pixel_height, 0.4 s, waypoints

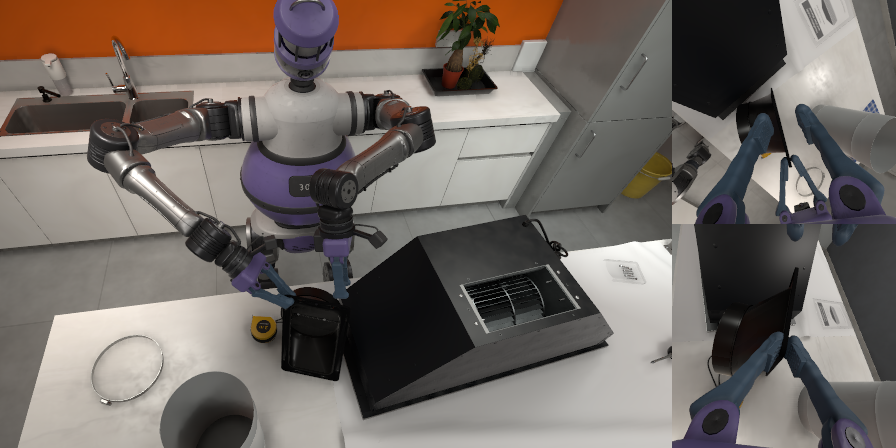R -57 783 442, 77 57 -30, -18 -25 -95, 2. L 56 710 436, 13 89 -43, -14 -41 -90, 30. Camera 1034, 5 76 64, 100 -6 0

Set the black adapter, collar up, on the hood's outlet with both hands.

R286298250500500500498 L329266346460489507500
